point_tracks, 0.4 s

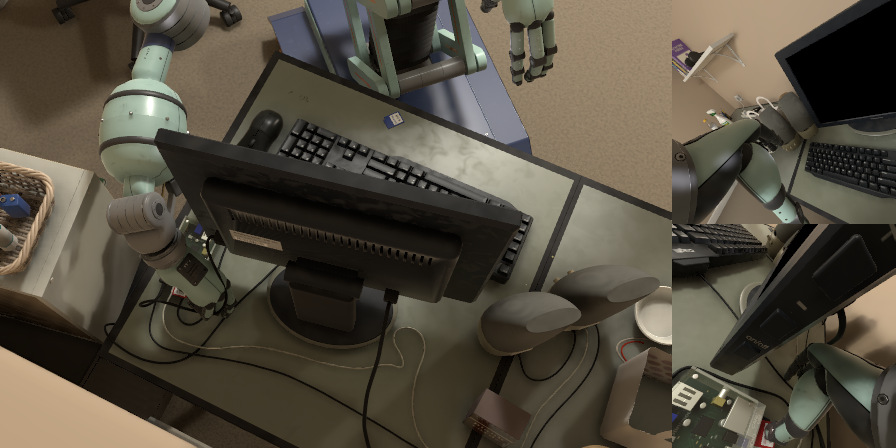R -208 118 1257, -16 46 87, 85 51 -12, 44, tips 14 6 124, 15 87 126, 6 44 74, -10 40 66. L 225 -245 1062, 2 35 93, -33 -88 34, 96, tips 15 12 123, 21 -106 124, 4 -106 125, -13 -107 122. Camera 1240, -2 -35 -94
0: (204.7, 266.4, 1.152)
1: (186.5, 287.4, 1.260)
2: (220.2, 308.6, 1.253)
3: (0.014, 0.006, 0.124)
4: (0.015, 0.087, 0.126)
5: (0.006, 0.044, 0.074)
6: (-0.010, 0.040, 0.066)
10: (521.5, -18.3, 0.950)
11: (486.2, 4.9, 1.082)
12: (521.4, 74.6, 1.042)
13: (0.015, 0.012, 0.123)
14: (0.021, -0.106, 0.124)
15: (0.004, -0.106, 0.125)
16: (-0.013, -0.107, 0.122)

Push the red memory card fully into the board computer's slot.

0: (207.9, 268.0, 1.152)
1: (189.6, 288.7, 1.261)
2: (222.8, 309.6, 1.253)
3: (0.015, 0.007, 0.124)
10: (521.5, -17.7, 0.950)
11: (486.2, 5.4, 1.082)
12: (521.3, 75.0, 1.042)
